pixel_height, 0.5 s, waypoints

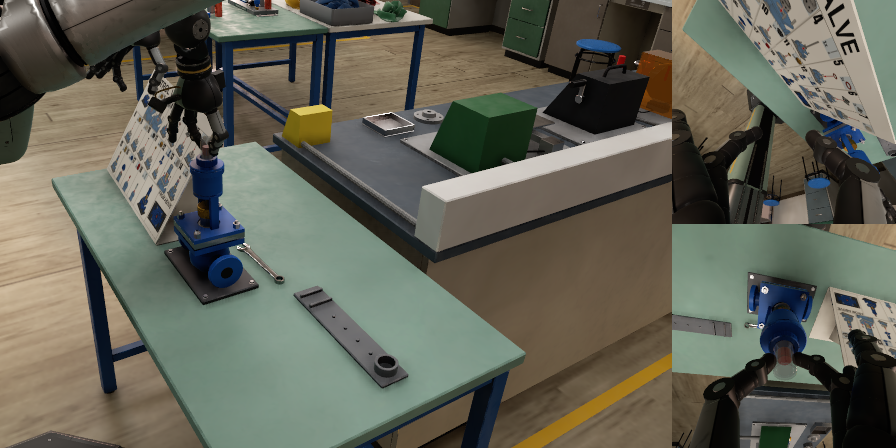R -210 489 1108, 9 99 14, -75 -3 66, 17, tips 0 -18 144, 23 78 145, 0 17 146, -23 78 145. L -406 466 1354, -4 97 -25, 98 0 -19, 50, tips 0 34 145, 23 -103 129, 0 -33 147, -23 -103 129. Base. Camera 778, 4 50 86, 100 -7 0

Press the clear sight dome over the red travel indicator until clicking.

R206147282500500500485t500524488i500500499m500464479r500500499 L136084312500500500499t500500500i500501500m500500500r500500500 B500500500
